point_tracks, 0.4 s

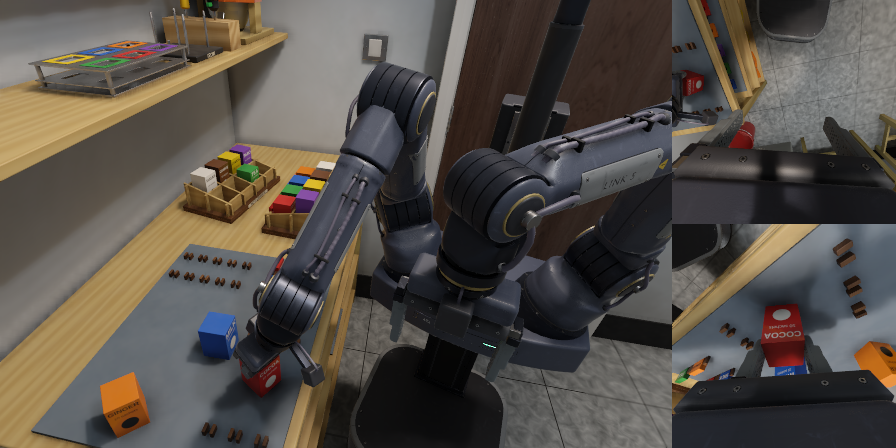R -133 242 662, -33 61 72, -65 41 -64, 49. L 134 157 467, -4 82 57, 89 29 -34, 110. Base. Camera 655, 5 -82 -57
0: (274.2, 332.0, 0.576)
1: (274.6, 347.0, 0.685)
2: (244.4, 372.1, 0.640)
10: (464.8, 277.1, 0.399)
11: (495.8, 369.7, 0.445)
12: (392.5, 328.1, 0.489)
base: (0.000, 0.000, 0.000)

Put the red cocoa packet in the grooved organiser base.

0: (272.2, 319.9, 0.561)
1: (272.2, 337.8, 0.668)
2: (242.8, 361.4, 0.626)
10: (464.8, 277.1, 0.399)
11: (495.8, 369.8, 0.444)
12: (392.5, 328.2, 0.489)
